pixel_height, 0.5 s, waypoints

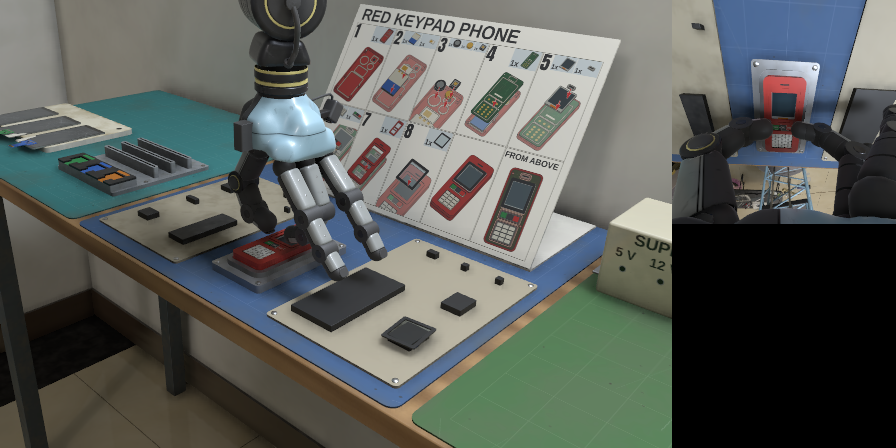R -57 361 764, 0 100 0, 74 0 -68, 22, tips 0 -26 158, 30 124 157, 0 19 160, -30 120 161. Camera 398, 1 41 91, 100 -3 0

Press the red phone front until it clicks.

R280236034500500500484t500508499i500500500m500491500r500506495
